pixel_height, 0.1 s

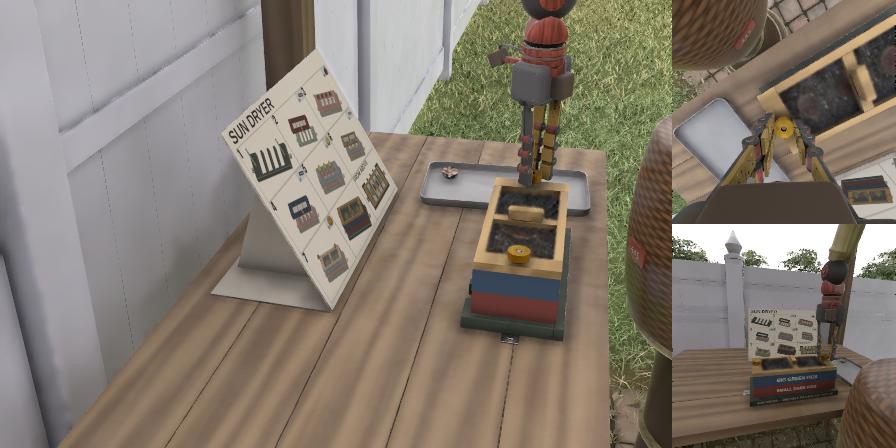R 301 541 1200, 1 100 1, -69 1 -73, 27. Camera 672, -1 47 88, 100 2 0

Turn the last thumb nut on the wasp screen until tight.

R532168131500558500495
